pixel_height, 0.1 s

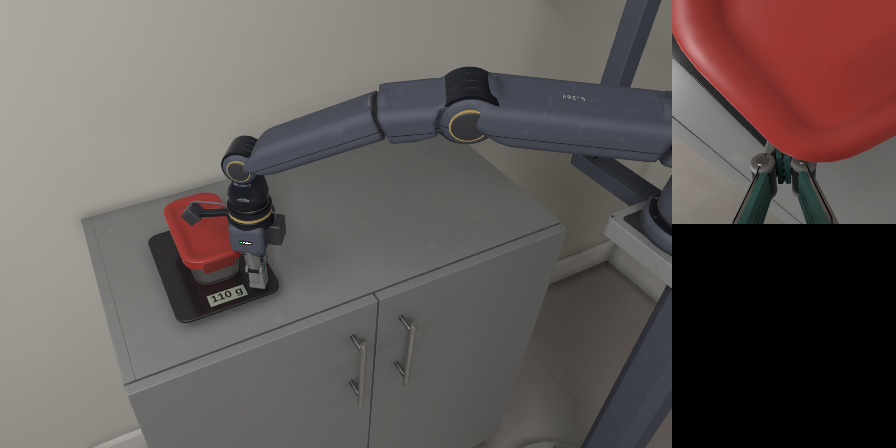R -122 678 657, 0 100 1, 16 0 99, 0. Camera 710, 0 65 76, 100 0 0

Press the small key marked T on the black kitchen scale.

R258271045
